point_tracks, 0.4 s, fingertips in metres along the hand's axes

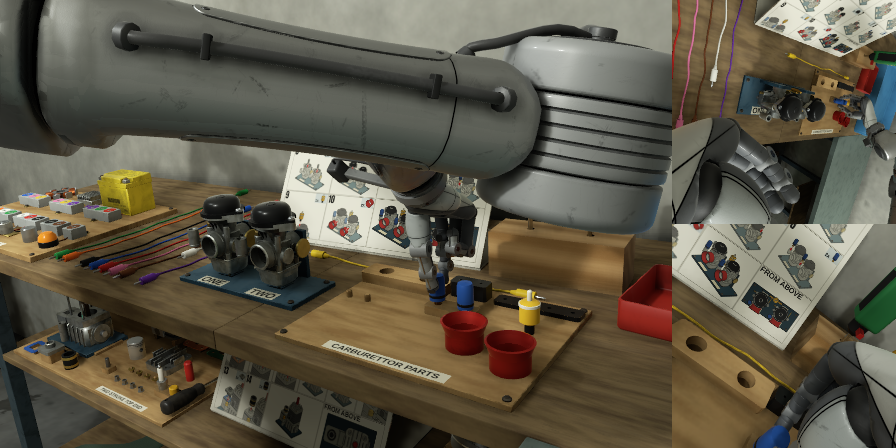R 134 70 842, 8 95 30, 61 -28 74, 5, tips 16 35 134, 17 65 135, 7 48 71, -11 45 62. L -409 -249 1066, 26 9 -96, -54 -81 -22, 22, tips 15 -31 134, 25 -69 136, 6 -70 135, -11 -70 131. Base. Camera 1204, -8 -95 -30
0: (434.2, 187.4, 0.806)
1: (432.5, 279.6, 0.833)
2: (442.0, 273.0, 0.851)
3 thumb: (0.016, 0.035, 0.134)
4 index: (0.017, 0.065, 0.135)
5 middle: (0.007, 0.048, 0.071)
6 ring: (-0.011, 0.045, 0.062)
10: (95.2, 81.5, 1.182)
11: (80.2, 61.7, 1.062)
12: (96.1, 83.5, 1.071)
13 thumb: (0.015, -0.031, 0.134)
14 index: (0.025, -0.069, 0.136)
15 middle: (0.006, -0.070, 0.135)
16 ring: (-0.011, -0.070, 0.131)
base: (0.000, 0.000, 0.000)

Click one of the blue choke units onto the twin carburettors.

0: (406.1, 142.6, 0.795)
1: (406.7, 236.9, 0.823)
2: (414.2, 232.2, 0.838)
3 thumb: (0.019, 0.065, 0.121)
4 index: (0.023, 0.036, 0.122)
5 middle: (0.007, 0.049, 0.068)
6 ring: (-0.012, 0.046, 0.060)
10: (95.1, 81.5, 1.182)
11: (80.1, 61.6, 1.062)
12: (96.0, 83.4, 1.071)
13 thumb: (0.015, -0.032, 0.135)
